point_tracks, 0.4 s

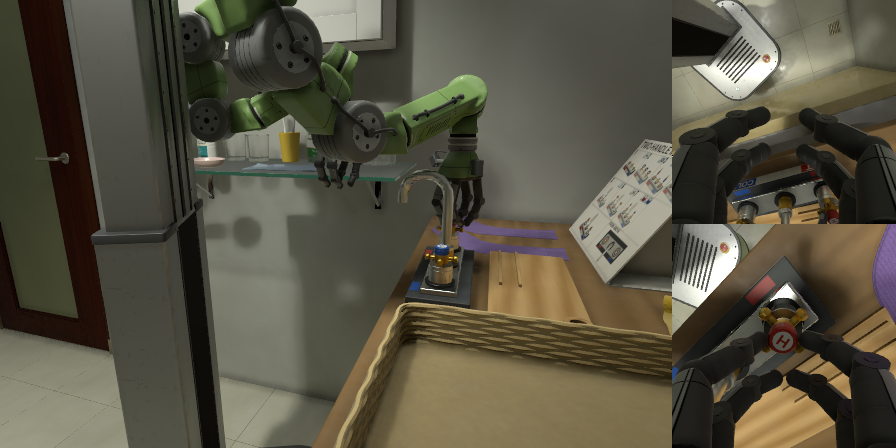R 264 -9 910, 1 97 26, 86 -14 50, 26, tips 18 -21 147, 18 21 147, -18 9 143, -18 -9 143. L 7 -101 974, 1 97 26, 64 -21 74, 24, tips 18 20 147, 18 -20 147, -18 -20 147, -18 20 147. Base. Camera 345, -1 -97 -26
0: (460.1, 163.8, 0.879)
1: (448.9, 220.5, 0.898)
2: (463.8, 217.6, 0.921)
3: (0.018, -0.021, 0.147)
4: (0.018, 0.021, 0.147)
5: (-0.018, 0.009, 0.143)
6: (-0.018, -0.009, 0.143)
10: (337.6, 127.0, 0.943)
11: (344.0, 178.5, 0.990)
12: (332.1, 181.0, 0.958)
13: (0.018, 0.020, 0.147)
14: (0.018, -0.020, 0.147)
15: (-0.018, -0.020, 0.147)
16: (-0.018, 0.020, 0.147)
base: (0.000, 0.000, 0.000)

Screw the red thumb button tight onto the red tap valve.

0: (462.1, 163.0, 0.892)
1: (460.2, 220.4, 0.899)
2: (456.7, 214.8, 0.947)
3: (0.018, -0.024, 0.147)
4: (0.018, 0.024, 0.147)
5: (-0.018, 0.022, 0.146)
6: (-0.018, -0.022, 0.147)
10: (337.5, 127.0, 0.943)
11: (344.0, 178.5, 0.991)
12: (332.0, 181.0, 0.958)
